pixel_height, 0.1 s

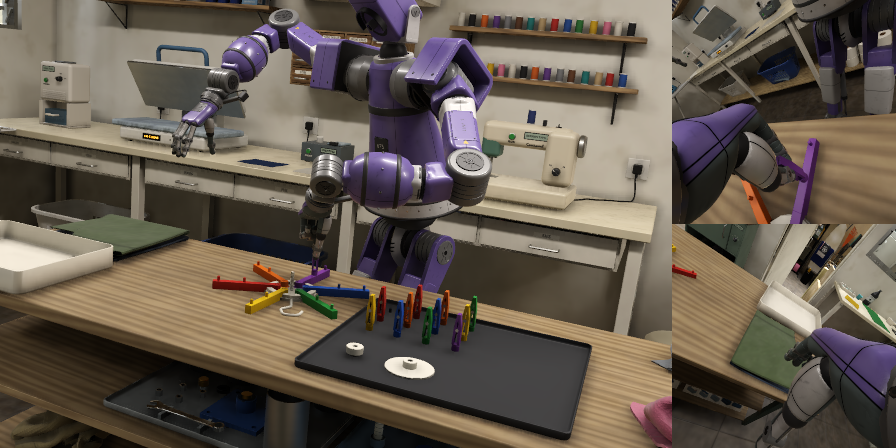R -360 268 1965, 0 100 0, -56 0 -83, 96, tips 15 -12 123, 21 106 124, 4 106 125, -13 107 122. L -9 418 1562, -1 100 2, 21 2 -98, 0, tips 14 -36 124, 17 -56 126, 7 -45 63, -10 -38 59. Base. Camera 489, 2 22 98, 100 -9 0

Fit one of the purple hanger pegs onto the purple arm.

R197150222500500500500 L315250075500500500500t506468485i505531483m500500500r500500500
